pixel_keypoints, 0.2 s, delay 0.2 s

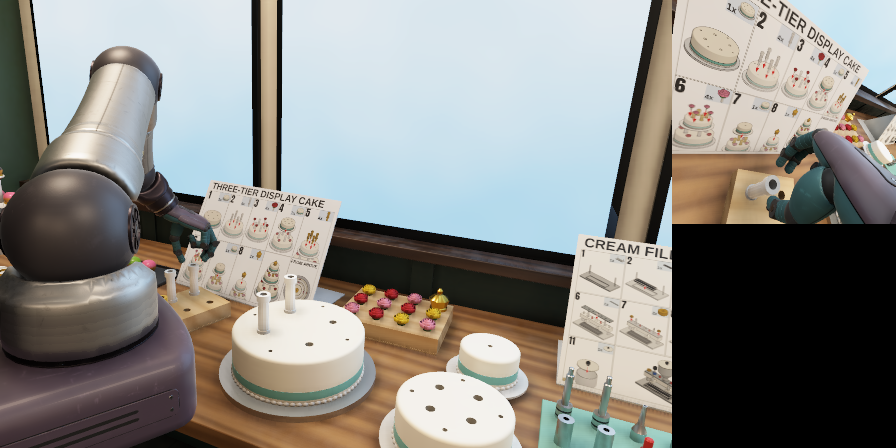R -338 77 1166, -4 96 27, 89 -9 44, 36, tips 15 21 124, 24 72 125, 6 72 125, -10 40 66, -22 39 59. Base. Camera 1343, 4 -96 -28

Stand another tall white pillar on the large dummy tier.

R355484505346559506367556504t500505500i500495500m500495500r500500499l500500500 B500500500
